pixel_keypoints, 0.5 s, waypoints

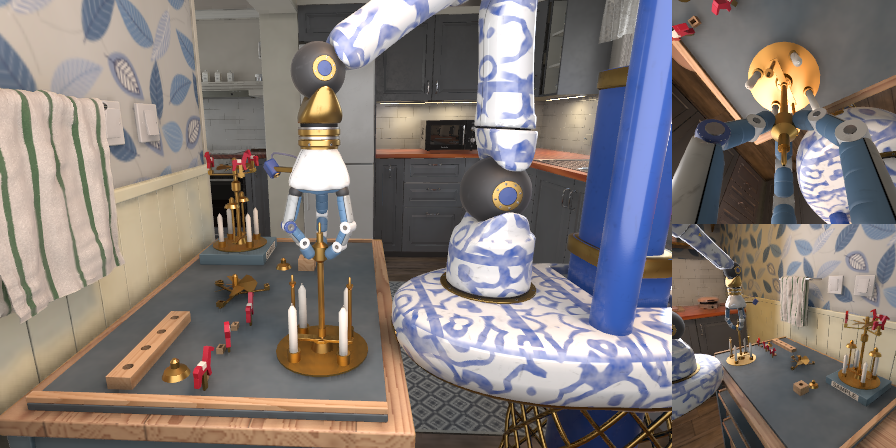R -23 36 607, 0 97 25, 88 -12 46, 20, tips 0 -18 146, 16 9 146, -15 8 146. Camera 1191, -1 -97 -25

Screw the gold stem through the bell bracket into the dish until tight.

R482416501477541478488527521t500497500i504502500m496503500
